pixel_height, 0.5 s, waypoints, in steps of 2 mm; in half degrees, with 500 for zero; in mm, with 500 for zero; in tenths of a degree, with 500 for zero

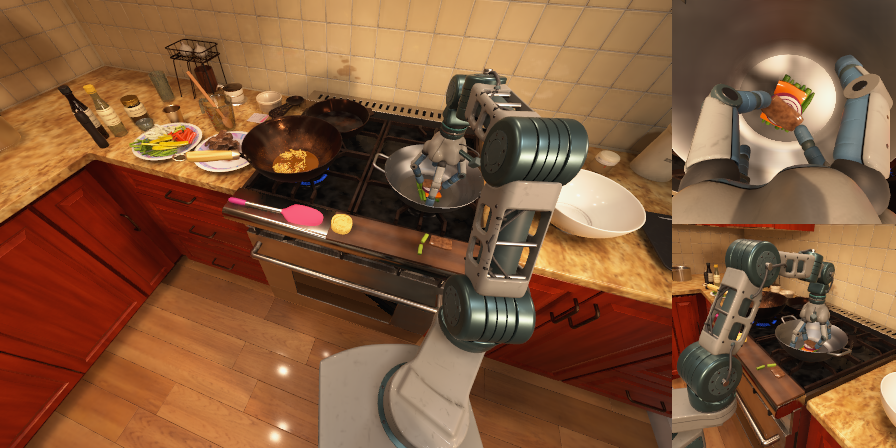R 290 531 597, 0 100 0, -95 0 32, 52, tips 0 -36 157, 92 0 157, 0 35 157, -94 0 157. Base. Camera 1529, 0 78 63, 100 0 0

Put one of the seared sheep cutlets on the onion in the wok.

R432180499500500500525t500483500i500500500m500509500r500500500 B500500500
